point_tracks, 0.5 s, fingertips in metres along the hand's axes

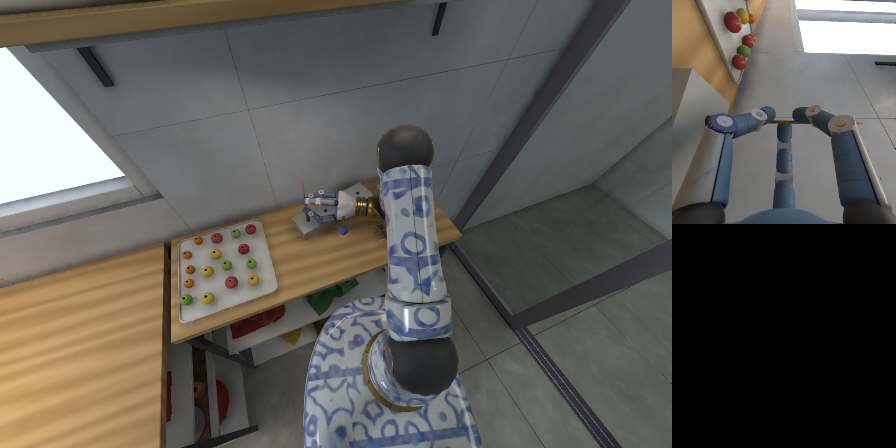R -89 -63 750, -100 -7 3, 5 -90 -44, 15, tips 0 -20 146, 16 11 146, -6 4 145. Base. Camera 698, 0 -58 -81
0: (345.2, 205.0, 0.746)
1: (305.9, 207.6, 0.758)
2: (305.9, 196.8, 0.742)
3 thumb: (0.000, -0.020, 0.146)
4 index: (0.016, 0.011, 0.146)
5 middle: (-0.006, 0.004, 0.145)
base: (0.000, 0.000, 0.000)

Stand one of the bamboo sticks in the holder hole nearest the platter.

0: (345.2, 205.6, 0.748)
1: (306.0, 209.3, 0.762)
2: (305.9, 196.4, 0.744)
3 thumb: (0.000, -0.024, 0.146)
4 index: (0.020, 0.013, 0.146)
5 middle: (-0.009, 0.006, 0.145)
